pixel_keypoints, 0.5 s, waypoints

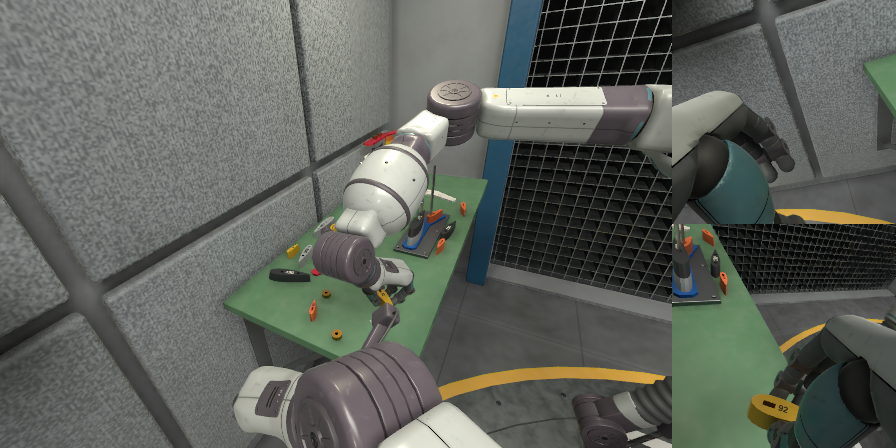R 112 176 713, -2 72 70, 95 -21 24, 14, tips 21 42 152, 34 77 154, 8 77 153. L -54 271 413, 13 73 67, 96 9 -28, 45, tips 21 -25 153, 33 -91 154, 9 -90 154. Base. Camera 1422, -8 -87 -49

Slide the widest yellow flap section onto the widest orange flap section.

R550499568548548569556549549t504531488i497482494m500487494 L436746502481801503441784500t500500500i500500500m500500500 B500500500
